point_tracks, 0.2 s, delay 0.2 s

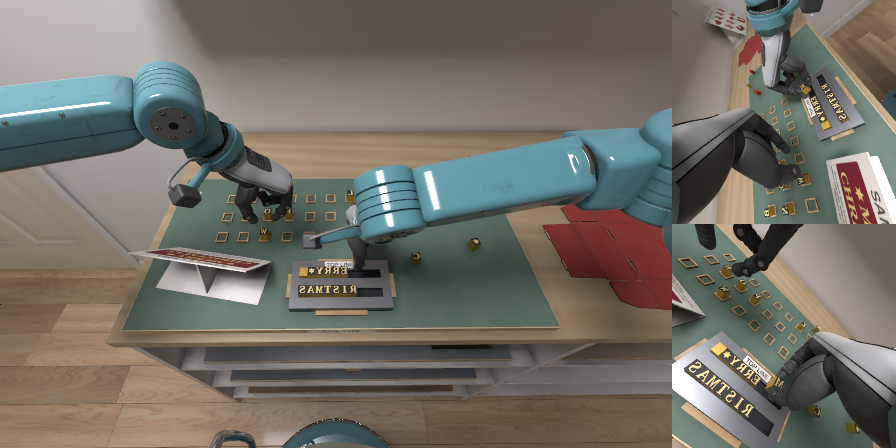R 38 57 515, 0 75 66, -3 -66 75, 6, tips 15 30 124, 16 58 125, 7 44 65. L -120 -13 492, -23 59 77, -91 15 -39, 11, tips 15 -28 124, 16 -65 126, 6 -43 74. Base. Head 0 52. Camera 520, 0 -62 -78
0: (360.3, 201.3, 0.436)
1: (357.2, 260.9, 0.505)
2: (356.1, 250.1, 0.525)
3: (0.015, 0.030, 0.124)
4: (0.016, 0.058, 0.125)
5: (0.007, 0.044, 0.065)
10: (267.7, 161.7, 0.400)
11: (254.6, 216.6, 0.486)
12: (272.8, 214.1, 0.498)
13: (0.015, -0.028, 0.124)
14: (0.016, -0.065, 0.126)
15: (0.006, -0.043, 0.074)
base: (0.000, 0.000, 0.000)
head: (-0.002, 0.900)

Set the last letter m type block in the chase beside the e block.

0: (358.1, 205.4, 0.440)
1: (355.2, 263.2, 0.511)
2: (354.4, 254.9, 0.526)
3: (0.016, 0.037, 0.123)
4: (0.017, 0.052, 0.123)
5: (0.007, 0.044, 0.064)
10: (220.2, 140.1, 0.394)
11: (231.7, 206.9, 0.478)
12: (245.8, 196.3, 0.494)
13: (0.015, -0.029, 0.124)
head: (-0.005, 0.900)
